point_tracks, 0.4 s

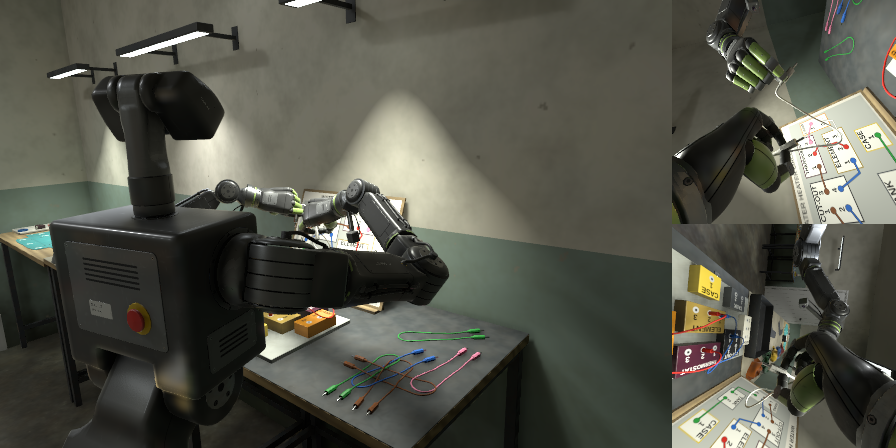R -55 21 1238, -7 43 90, -100 -6 -5, 0, tips 18 35 106, 21 55 108, 7 45 62, -10 43 56, -22 42 51. L -107 -27 1329, 55 25 80, -83 3 56, 1, tips 18 -35 106, 19 -56 108, 7 -45 63, -10 -43 56, -22 -42 51. Base. Camera 564, -4 -98 -21
0: (316.7, 210.9, 1.130)
1: (318.9, 230.9, 1.238)
2: (311.5, 230.5, 1.237)
3: (0.018, 0.035, 0.106)
4: (0.021, 0.055, 0.108)
5: (0.007, 0.045, 0.062)
6: (-0.010, 0.043, 0.056)
7: (-0.022, 0.042, 0.051)
10: (271.8, 201.9, 1.234)
11: (296.0, 213.9, 1.335)
12: (301.4, 213.6, 1.324)
13: (0.018, -0.035, 0.106)
14: (0.019, -0.056, 0.108)
15: (0.007, -0.045, 0.063)
16: (-0.010, -0.043, 0.056)
17: (-0.022, -0.042, 0.051)
base: (0.000, 0.000, 0.000)

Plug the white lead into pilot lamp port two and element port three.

0: (317.5, 211.9, 1.144)
1: (319.4, 232.1, 1.252)
2: (312.2, 231.7, 1.251)
3: (0.020, 0.044, 0.102)
4: (0.021, 0.045, 0.102)
7: (-0.021, 0.041, 0.051)
10: (273.0, 203.3, 1.249)
11: (296.9, 215.5, 1.349)
12: (302.1, 215.2, 1.338)
13: (0.019, -0.044, 0.101)
14: (0.021, -0.047, 0.103)
16: (-0.011, -0.043, 0.055)
base: (0.003, 0.001, 0.001)
